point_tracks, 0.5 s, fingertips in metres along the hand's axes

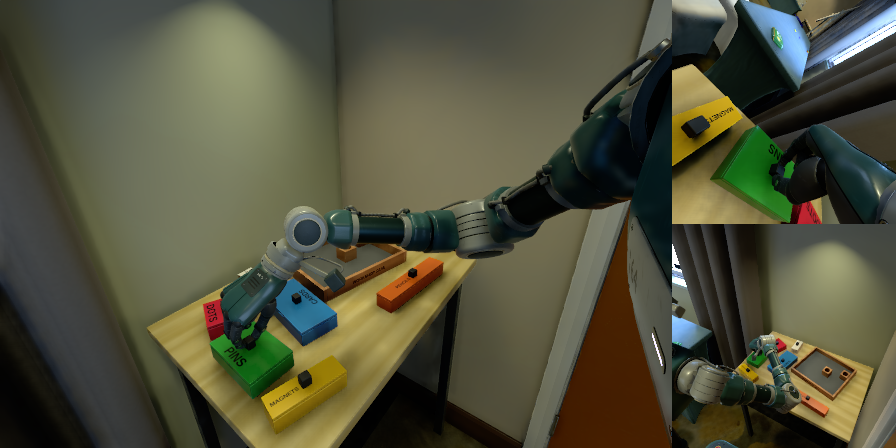R -155 202 532, -21 82 54, -69 27 -67, 3, tips 15 33 124, 16 59 125, 6 44 70, -10 40 62, -20 37 57. Base. Camera 1211, -6 -92 -39
0: (251.6, 289.9, 0.467)
1: (253.1, 333.8, 0.540)
2: (241.4, 340.7, 0.524)
3 thumb: (0.015, 0.033, 0.124)
4 index: (0.016, 0.059, 0.125)
5 middle: (0.006, 0.044, 0.070)
6 ring: (-0.010, 0.040, 0.062)
7 little: (-0.020, 0.037, 0.057)
base: (0.000, 0.000, 0.000)

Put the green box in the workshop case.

0: (286.4, 233.9, 0.509)
1: (283.5, 281.5, 0.582)
2: (274.8, 285.6, 0.569)
3 thumb: (0.016, 0.044, 0.121)
4 index: (0.018, 0.049, 0.122)
5 middle: (0.006, 0.044, 0.069)
6 ring: (-0.010, 0.040, 0.061)
7 little: (-0.019, 0.038, 0.056)
